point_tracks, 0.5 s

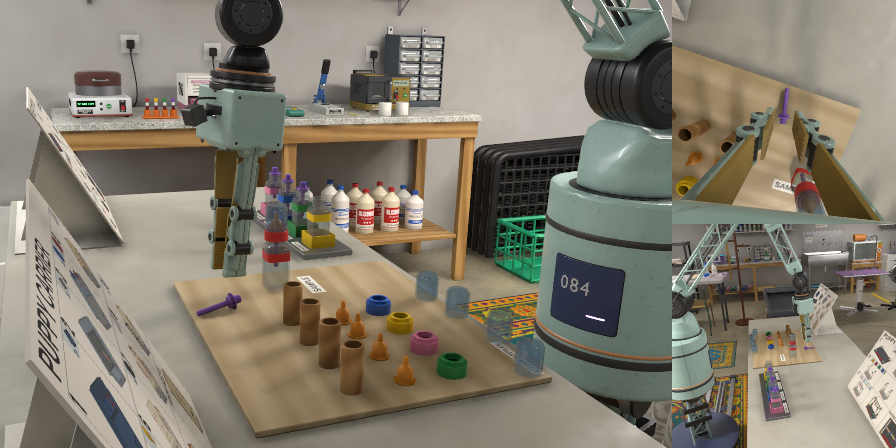R -155 47 1047, -11 97 21, -54 -24 81, 30. Base. Camera 418, 3 -96 -26
0: (234.5, 173.6, 1.021)
1: (235.5, 260.2, 1.027)
2: (220.9, 250.8, 1.067)
base: (0.000, 0.000, 0.000)

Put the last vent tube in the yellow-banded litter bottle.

0: (251.1, 202.9, 1.048)
1: (252.0, 287.2, 1.053)
2: (237.2, 277.1, 1.093)
